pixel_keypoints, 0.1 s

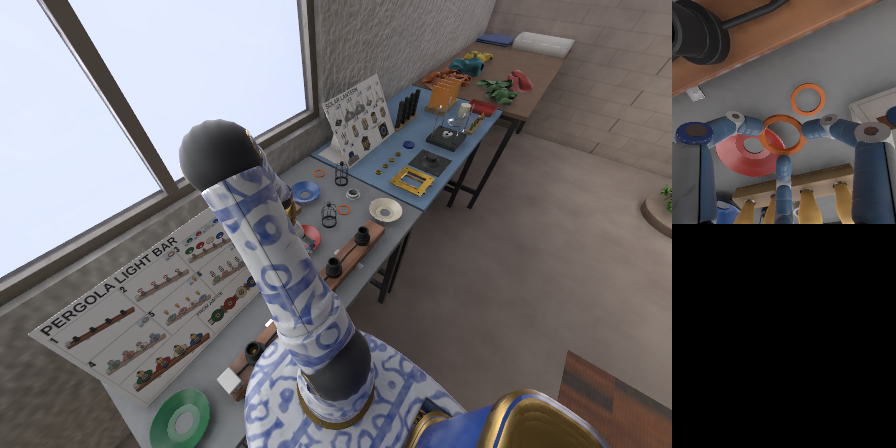R -135 92 857, 4 64 77, -100 3 2, 45, tips 0 -33 135, 25 14 133, -26 15 132. Base. Camera 1601, 0 -65 -76

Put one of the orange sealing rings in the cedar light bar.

R466506464480539471462544464t500500500i499500499m500500500 B500500500
